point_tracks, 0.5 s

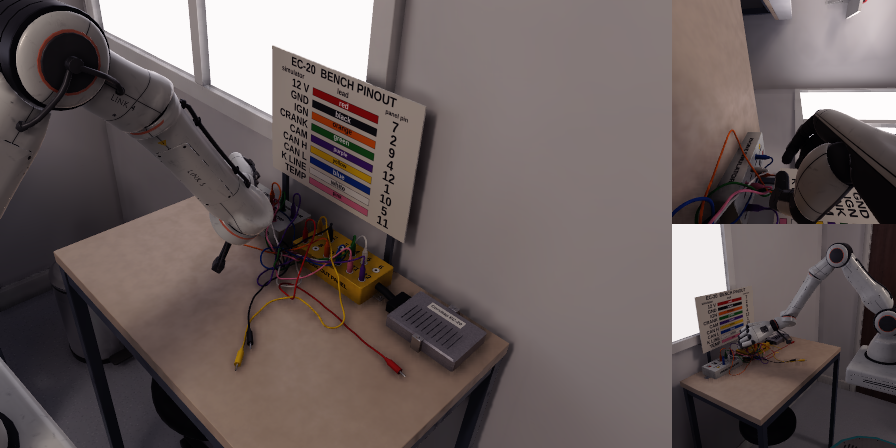R -177 -50 1202, 35 9 93, -76 -55 34, 4, tips 25 48 155, 25 86 157, 9 62 105, -14 57 94, -31 55 85. Base. Camera 778, 6 -82 -57
0: (223.0, 192.1, 1.090)
1: (257.1, 202.9, 1.198)
2: (249.2, 196.9, 1.206)
3: (0.025, 0.048, 0.155)
4: (0.025, 0.086, 0.157)
5: (0.009, 0.062, 0.105)
6: (-0.014, 0.057, 0.094)
7: (-0.031, 0.055, 0.085)
base: (0.000, 0.000, 0.000)

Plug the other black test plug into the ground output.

0: (246.4, 221.5, 1.009)
1: (255.7, 243.7, 1.121)
2: (245.1, 238.3, 1.123)
4: (0.025, 0.085, 0.157)
7: (-0.030, 0.055, 0.085)
